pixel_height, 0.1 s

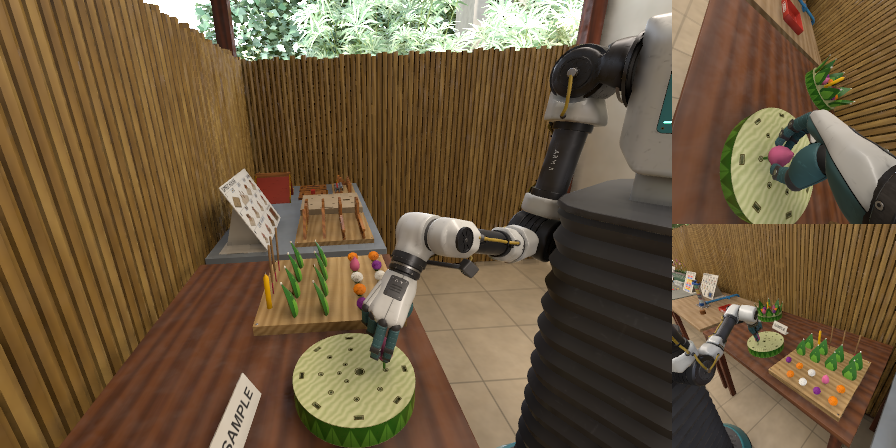R 75 421 498, -19 98 10, -47 0 -88, 25, tips 16 27 124, 25 66 125, 6 67 125, -10 43 56, -22 42 51. Base. Camera 493, -1 33 94, 100 4 0

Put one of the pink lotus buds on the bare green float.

R386347070500500500485t501511498i499494499m500496499r500500500l501500500 B500500500
